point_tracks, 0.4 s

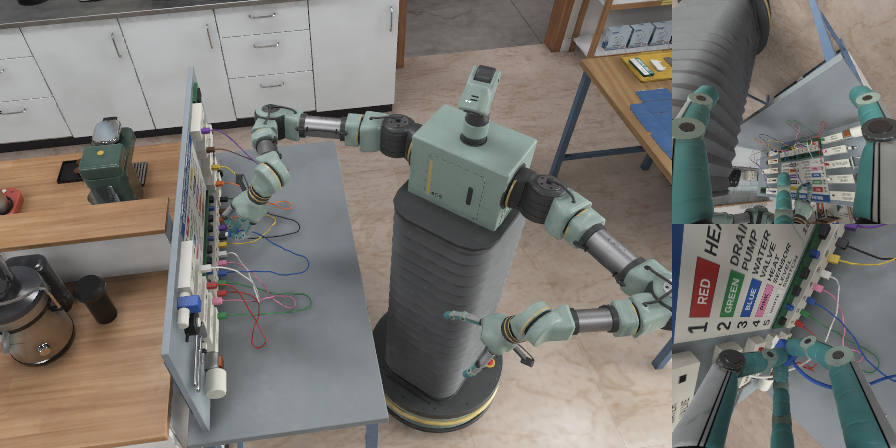R -283 17 1544, -51 59 62, 86 34 39, 5, tips 0 -4 141, 14 3 144, -13 3 144. L 330 283 1352, -38 32 87, -21 88 -42, 142, tips 0 82 147, 71 -41 147, -71 -41 147. Base. Camera 1491, -4 -67 -74
0: (251.5, 202.5, 1.470)
1: (229.2, 227.5, 1.539)
2: (237.6, 230.5, 1.549)
3: (0.000, -0.004, 0.141)
4: (0.014, 0.003, 0.144)
5: (-0.013, 0.003, 0.144)
10: (501.9, 331.4, 1.248)
11: (466.8, 372.1, 1.318)
12: (474.1, 307.5, 1.386)
13: (0.000, 0.082, 0.147)
14: (0.071, -0.041, 0.147)
15: (-0.071, -0.041, 0.147)
base: (0.000, 0.000, 0.000)

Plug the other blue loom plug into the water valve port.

0: (246.9, 214.6, 1.399)
1: (212.4, 237.7, 1.443)
2: (223.7, 243.0, 1.464)
3: (0.000, 0.003, 0.137)
4: (-0.021, -0.006, 0.117)
5: (0.022, -0.007, 0.117)
10: (501.9, 331.3, 1.248)
11: (466.8, 372.0, 1.318)
12: (474.0, 307.4, 1.386)
